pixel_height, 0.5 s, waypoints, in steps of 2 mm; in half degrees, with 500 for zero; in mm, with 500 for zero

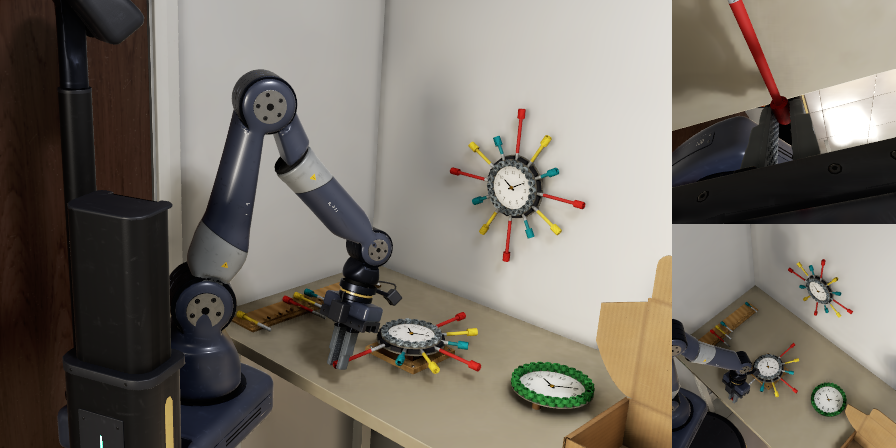R 33 755 1466, -22 95 -22, 70 0 -72, 14. Camera 1607, 1 31 95, 100 -4 0

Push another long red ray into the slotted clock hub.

R339361424500500500496
